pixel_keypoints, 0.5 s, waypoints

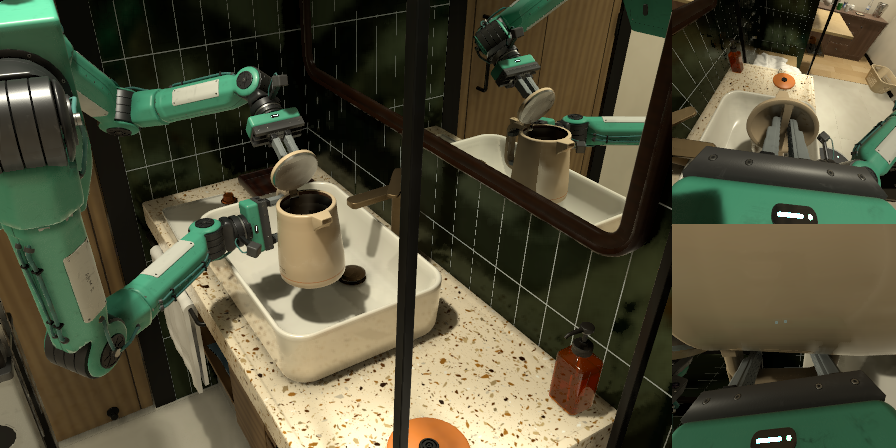R -89 -24 1418, 86 -27 43, 12 93 35, 68. L -88 -125 1311, 42 83 -36, -88 27 -40, 12. Base. Camera 1746, -3 -85 -52

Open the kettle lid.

R410507500456453498462514501 L426347537445399522454395518 B500500500
